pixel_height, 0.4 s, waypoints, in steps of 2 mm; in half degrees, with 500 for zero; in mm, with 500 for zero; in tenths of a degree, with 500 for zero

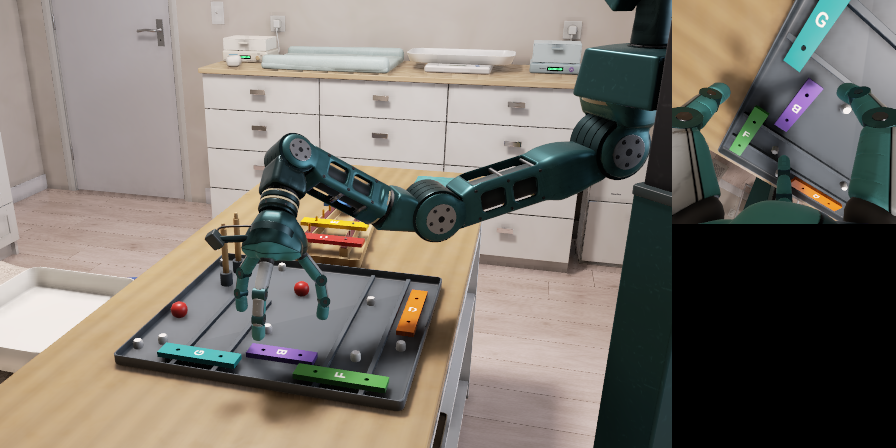R -95 497 924, -3 98 -17, 21 18 96, 134, tips 0 -76 152, 65 37 153, -65 38 153. Base. Camera 1366, 0 35 93, 100 0 0

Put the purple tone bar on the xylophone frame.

R272345413509506498501i500500500m499500500 B500500500
